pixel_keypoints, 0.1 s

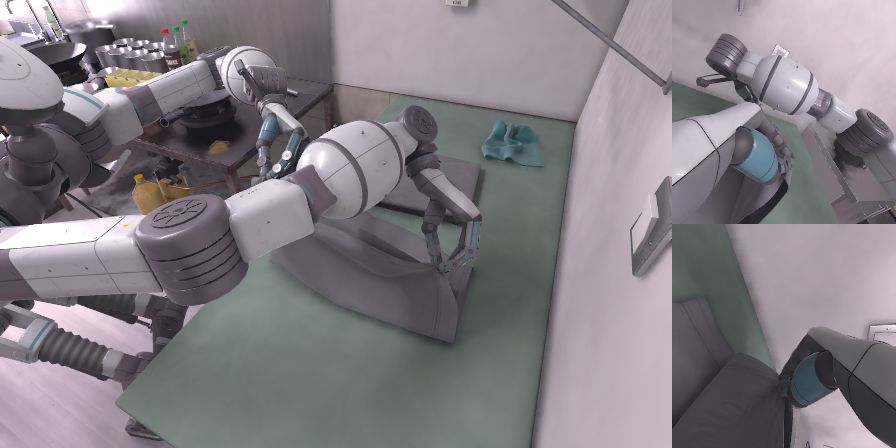R 196 71 692, -25 97 2, 91 24 -32, 0, tips 20 54 151, 25 71 154, 5 67 152. L -135 -102 739, -33 91 -26, -92 -24 32, 0, tips 22 -53 150, 29 -71 154, 6 -66 152. Base. Camera 697, -5 -73 -68

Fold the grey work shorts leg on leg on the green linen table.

R619463501t505527487i504478490m501494497 L454350502t504474487i500523490m500505498 B500500500
